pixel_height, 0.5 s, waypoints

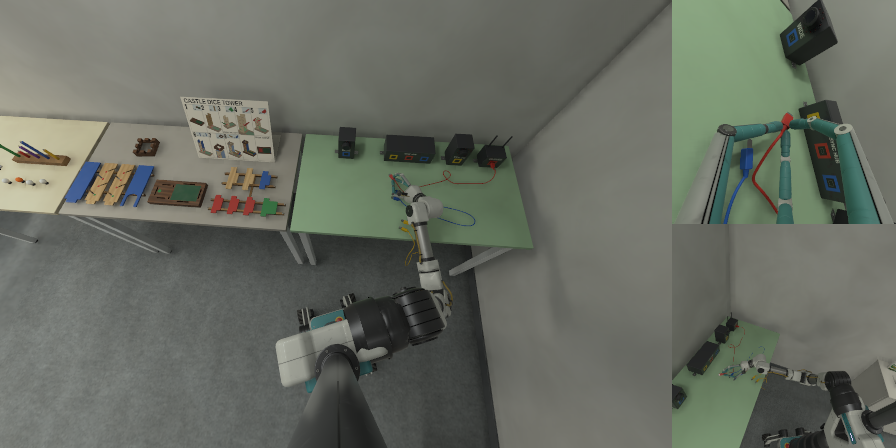R 288 1045 689, -32 50 81, 69 -46 56, 9, tips 0 -9 199, 13 9 198, -6 6 199. Base. Camera 1099, 0 92 40, 100 0 0

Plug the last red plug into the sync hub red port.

R399174094499517511491t500504499i500500500m504495498 B500500500
